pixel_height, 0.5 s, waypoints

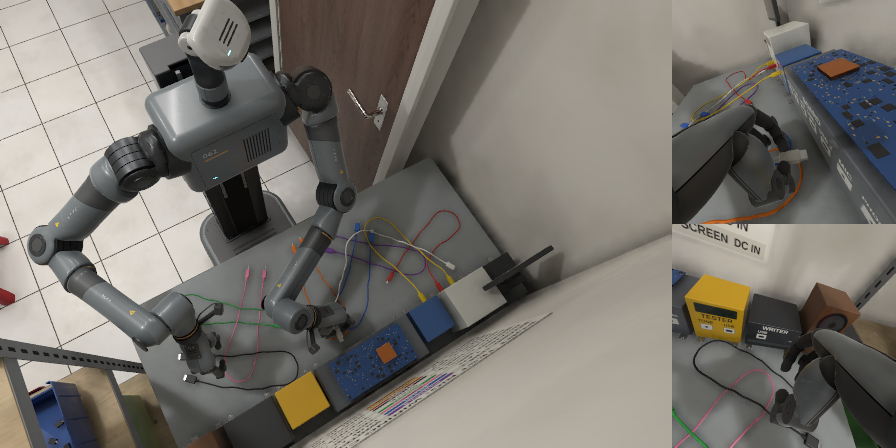R -213 1205 89, 23 97 12, 14 9 -99, 13, tips 17 26 108, 26 67 109, 6 44 75, -13 40 67. L 102 1300 165, 18 94 -29, -83 -1 -56, 3, tips 17 -32 108, 25 -58 110, 6 -45 63, -13 -42 57. Base. Camera 1342, 7 93 36, 100 -7 0

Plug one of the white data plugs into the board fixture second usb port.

R219354137t500500500i500500500m500500500r500500500 L340337040499484500497t505473483i498525480m500500501r500500500 B500500500
